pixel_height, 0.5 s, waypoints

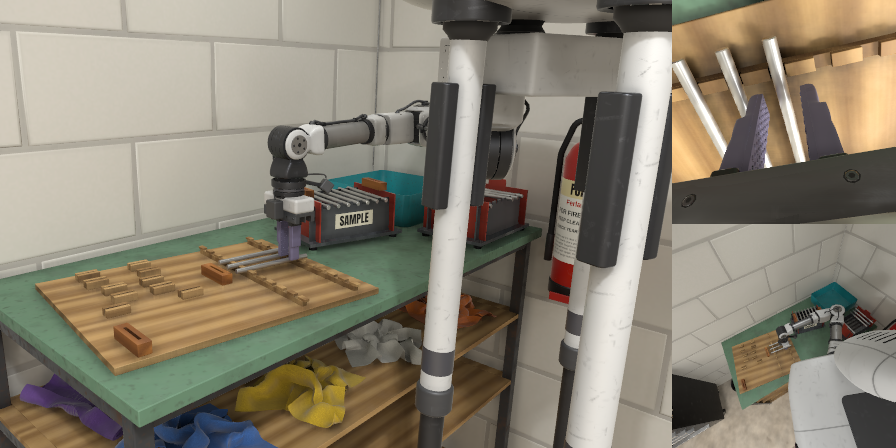R -89 369 1148, 0 100 0, 65 0 -76, 26. Base. Camera 413, 1 26 97, 100 -2 0

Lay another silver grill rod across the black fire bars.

R288255036500500500474 B500500500
